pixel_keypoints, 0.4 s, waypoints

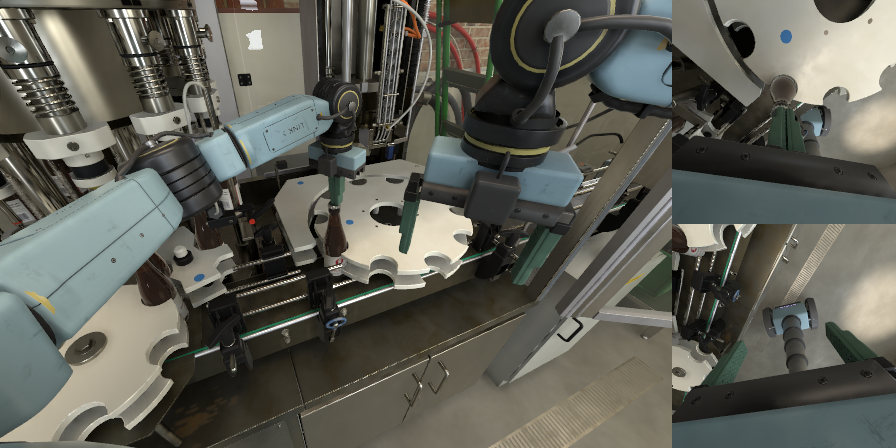R 139 35 304, 0 79 61, 92 24 -31, 110. L 1 -59 618, 0 78 62, 84 34 -42, 0. Camera 1495, 0 -79 -61

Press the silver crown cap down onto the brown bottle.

R661393494565522496687570496 L500387503504465500494459504
